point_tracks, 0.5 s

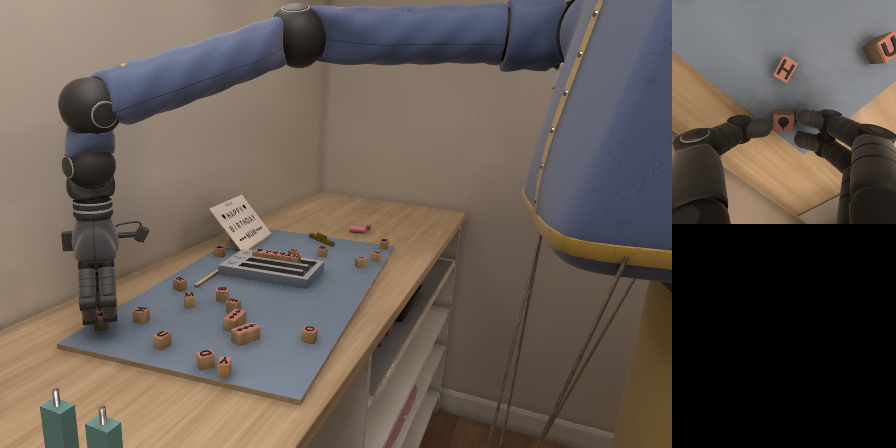R -412 158 892, -5 96 26, 39 26 -88, 27, tips 0 -26 159, 15 24 160, -15 24 160. Base. Camera 455, 5 -96 -28
0: (95.3, 248.1, 0.861)
1: (100.7, 307.5, 0.913)
2: (100.2, 318.7, 0.872)
3: (0.000, -0.026, 0.159)
4: (0.015, 0.024, 0.160)
5: (-0.015, 0.024, 0.160)
base: (0.000, 0.000, 0.000)

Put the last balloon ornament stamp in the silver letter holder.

0: (95.3, 249.1, 0.860)
1: (100.6, 308.9, 0.911)
2: (100.2, 319.0, 0.874)
3: (0.000, -0.022, 0.159)
4: (0.015, 0.020, 0.160)
5: (-0.015, 0.020, 0.160)
